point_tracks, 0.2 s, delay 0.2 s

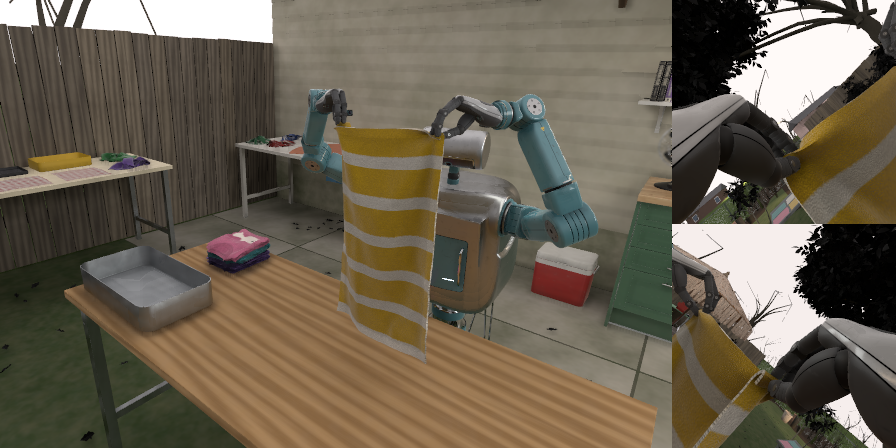R 12 -265 1132, 15 85 -51, 15 -53 -83, 1, tips 17 42 122, 20 58 125, 4 58 125. L 230 -200 968, -74 68 -4, 58 66 48, 0, tips 16 -42 123, 21 -57 126, 4 -56 125. Base. Camera 1576, 2 -94 -34
0: (332.9, 89.6, 1.194)
1: (339.0, 124.2, 1.141)
2: (340.3, 118.4, 1.124)
3: (0.017, 0.042, 0.122)
4: (0.020, 0.058, 0.125)
5: (0.004, 0.058, 0.125)
10: (476.9, 97.3, 0.973)
11: (440.1, 136.5, 0.973)
12: (435.9, 129.7, 0.963)
13: (0.016, -0.042, 0.123)
14: (0.021, -0.057, 0.126)
15: (0.004, -0.056, 0.125)
base: (0.000, 0.000, 0.000)

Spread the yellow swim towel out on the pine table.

0: (332.8, 89.6, 1.194)
1: (339.1, 124.0, 1.141)
2: (340.2, 118.5, 1.124)
3: (0.017, 0.050, 0.119)
4: (0.020, 0.049, 0.122)
5: (0.004, 0.054, 0.123)
10: (476.9, 97.3, 0.973)
11: (440.2, 136.5, 0.973)
12: (436.0, 129.7, 0.963)
13: (0.017, -0.052, 0.119)
14: (0.021, -0.046, 0.121)
15: (0.004, -0.053, 0.123)
